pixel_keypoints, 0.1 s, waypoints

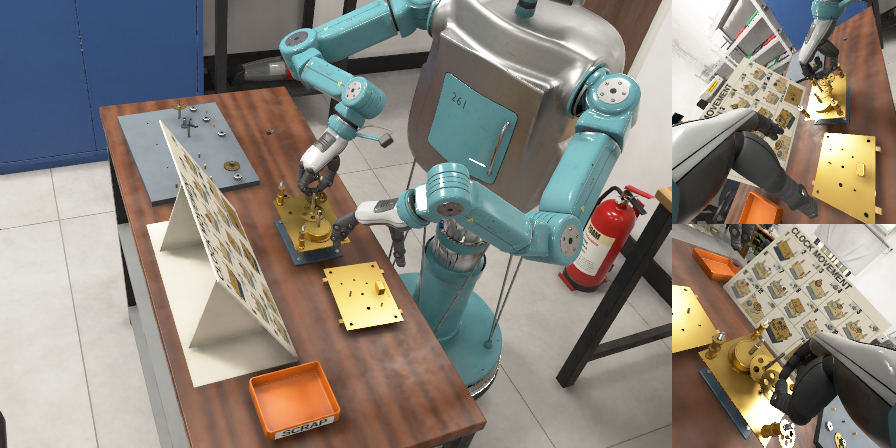R -45 -65 1438, -15 75 64, -78 31 -54, 0, tips 18 36 106, 19 52 108, 7 45 63. L 61 45 1229, -12 73 68, 91 35 -21, 96, tips 15 12 123, 21 -106 124, 4 -106 125. Base. Camera 1892, 12 -72 -68

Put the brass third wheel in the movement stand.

R485383501t501505498i501495498m500500500 L544461500563553500503520500 B500500500
